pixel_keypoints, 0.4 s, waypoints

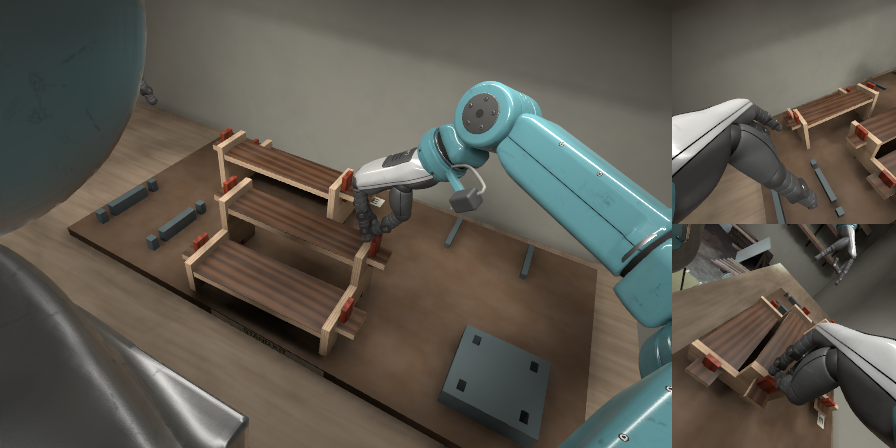R 53 9 584, -8 75 66, -89 -35 29, 0, tips 14 45 118, 25 52 126, 3 45 121. L -325 -175 638, 34 84 43, -46 55 -70, 67, tips 15 9 124, 15 -102 125, 6 -43 74. Camera 547, 8 -75 -65

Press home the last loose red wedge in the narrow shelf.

R560380454567511446522486471t497471503i497523501m498535506 L242206502264343502310314501t500500500i500500500m499500500
